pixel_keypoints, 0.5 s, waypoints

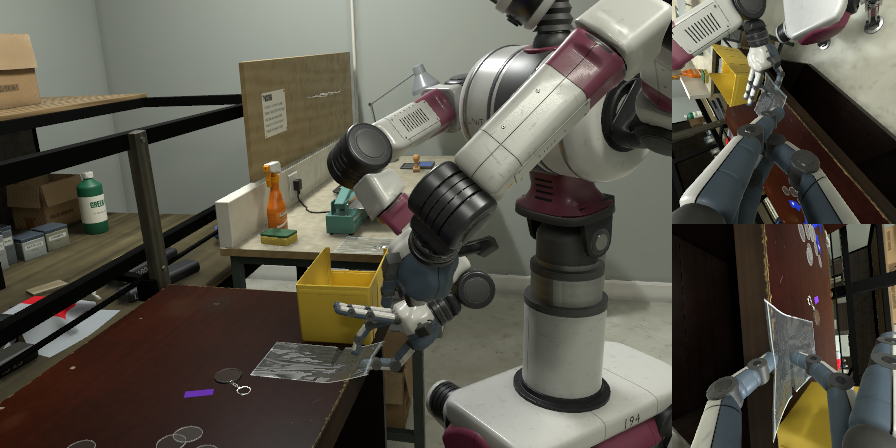R 51 240 1133, -85 53 1, -53 -85 -9, 13, tips 0 -16 145, 23 101 131, 0 14 147, -23 98 133. L 97 106 856, -11 54 83, 22 83 -51, 0, tips 0 -25 136, 23 -9 155, 0 -32 156, -23 -9 155. Camera 1292, -6 -96 -28

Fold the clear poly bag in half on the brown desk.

R582632497529691497524678498t500511500i500502497m500489500r500504495 L589549500t500495495i500500500m500514499r500500500
